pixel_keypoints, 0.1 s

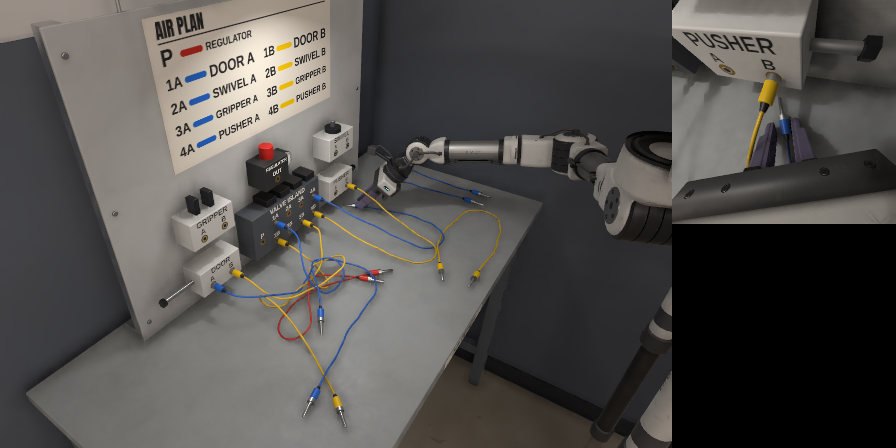R 73 -64 1351, -64 58 51, 14 -56 82, 21. Base. Camera 1576, 0 -82 -57

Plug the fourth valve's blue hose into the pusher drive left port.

R552429503522474503523463503 B500500500
